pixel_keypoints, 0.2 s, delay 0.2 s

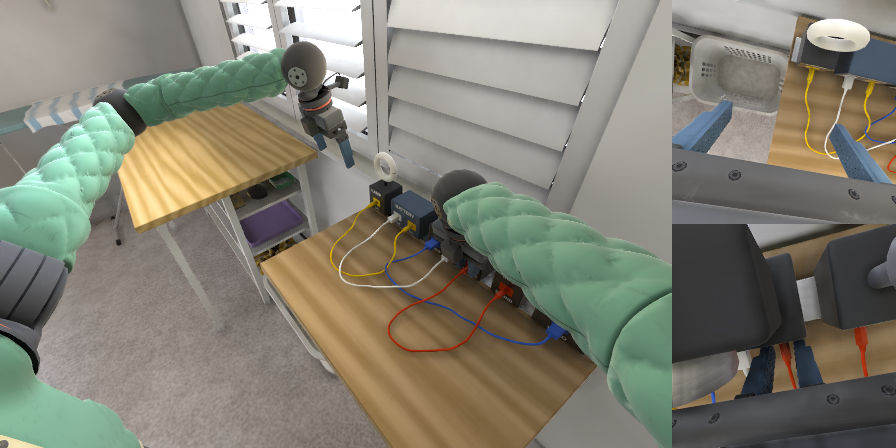R 267 86 673, 33 62 71, 56 48 -68, 22. L -3 -169 790, 29 66 70, 55 49 -68, 110. Camera 575, -12 -76 -64

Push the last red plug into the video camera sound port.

R626505489619549494639569487 L482326499
